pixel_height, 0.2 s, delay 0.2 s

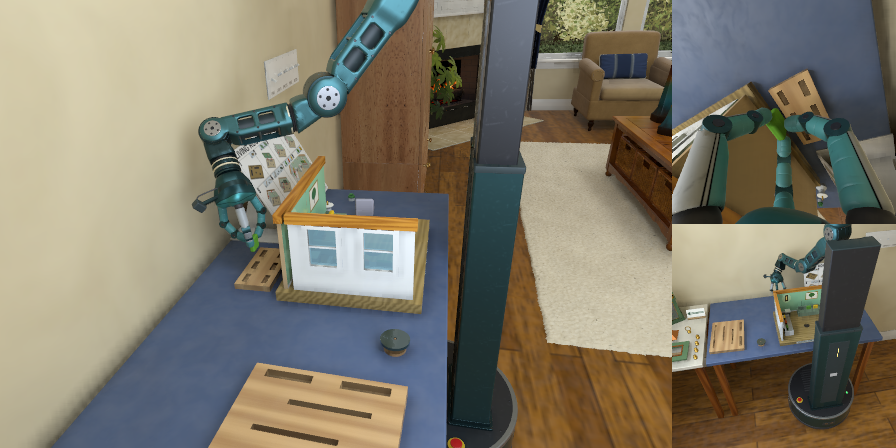R -227 497 955, 16 99 -3, -30 8 95, 25, tips 0 -26 152, 8 5 147, -23 13 152. Base. Camera 631, -2 44 90, 100 5 0

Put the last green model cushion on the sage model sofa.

R246235134501491503486t500511496i500500500m514492494 B500500500
